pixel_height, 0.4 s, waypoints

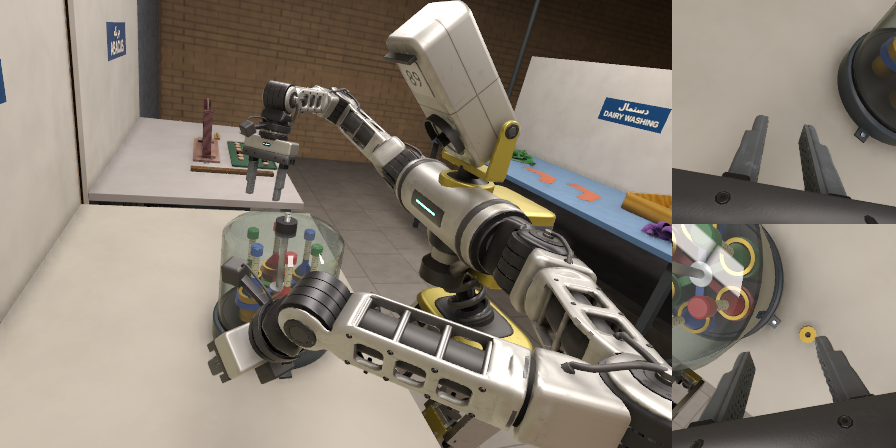R -113 321 887, -5 98 -18, -94 1 34, 56. L -78 400 439, -46 77 44, 69 0 72, 30. Base. Camera 571, 6 39 92, 99 -16 0

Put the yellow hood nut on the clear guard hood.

R256221158514519495500 L229358172500500500500 B500500500
